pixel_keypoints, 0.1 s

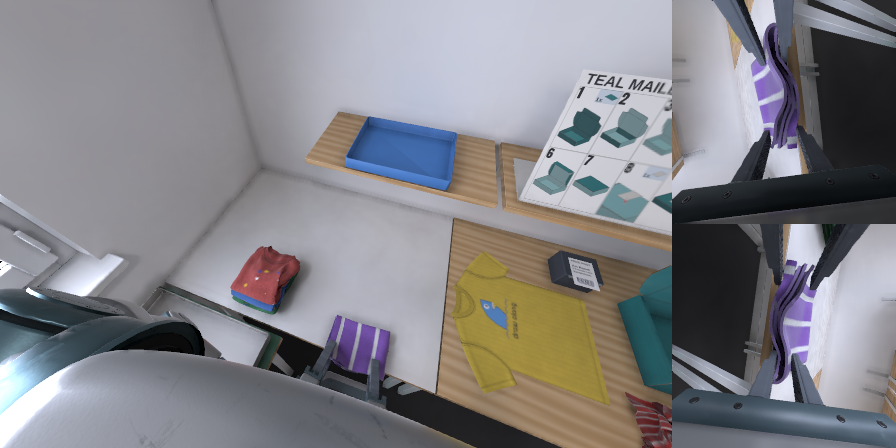R 114 434 739, 19 -36 91, 17 -90 -40, 26. L -18 398 766, 39 -32 86, -16 90 41, 48. Base. Head 18 52. Camera 1659, 0 -61 -79

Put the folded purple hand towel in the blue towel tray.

R534776502 L474745501492700499494679493 B500500500
